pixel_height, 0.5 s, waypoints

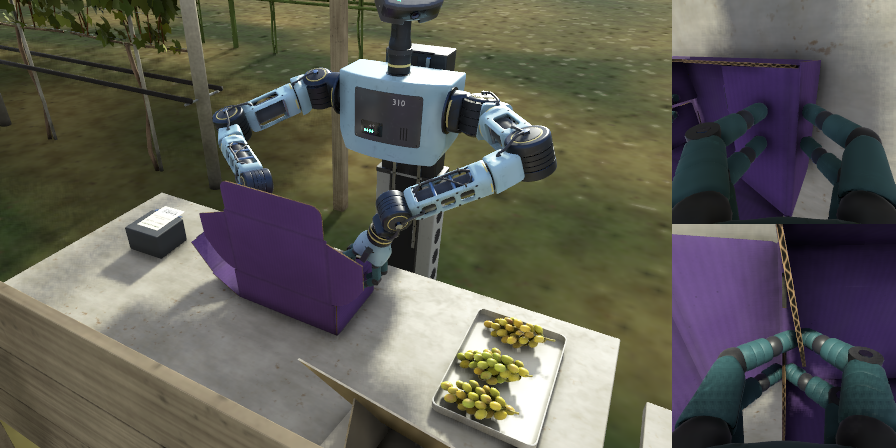R -206 802 1095, -3 100 -7, 87 -1 -50, 0, tips 19 7 123, 19 20 129, -19 6 125, -19 -7 125. L 43 764 988, -32 92 23, 80 39 -45, 31, tips 18 24 131, 19 -23 131, -19 -25 131, -19 24 131. Base. Camera 856, -1 53 85, 100 1 0

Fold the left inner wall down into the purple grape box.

R260262049501500500500t500516486i500477491m500487493r500514493 L359283046522507449498t500498500i500499500m500502500r500498500 B500500500
